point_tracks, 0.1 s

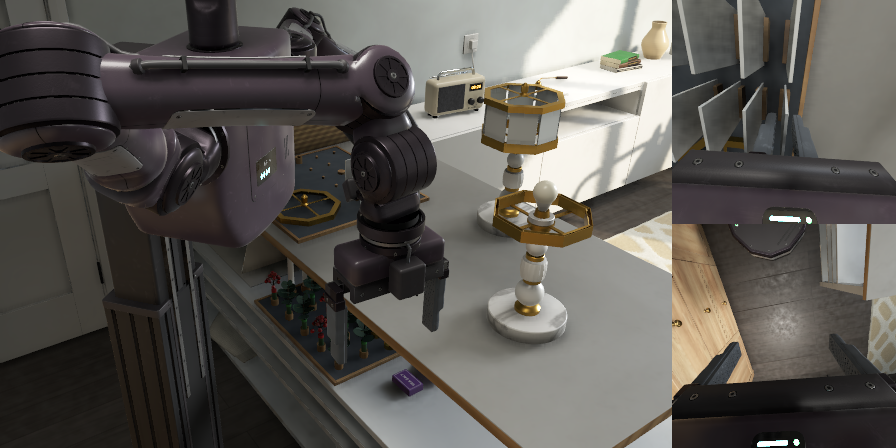R 57 124 760, 0 88 48, 88 -23 41, 110. L 113 -112 1808, 1 88 47, 56 39 -73, 19. Base. Camera 1594, -1 -88 -48
0: (389.0, 240.7, 0.702)
1: (334.4, 350.8, 0.733)
2: (432.8, 316.4, 0.786)
10: (378.4, 139.2, 1.751)
11: (381.8, 183.8, 1.794)
12: (373.0, 178.8, 1.822)
base: (0.000, 0.000, 0.000)

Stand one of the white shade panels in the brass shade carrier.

0: (388.5, 240.7, 0.702)
1: (334.0, 350.9, 0.733)
2: (432.5, 316.4, 0.786)
10: (378.2, 139.2, 1.750)
11: (379.5, 182.5, 1.801)
12: (375.0, 179.9, 1.815)
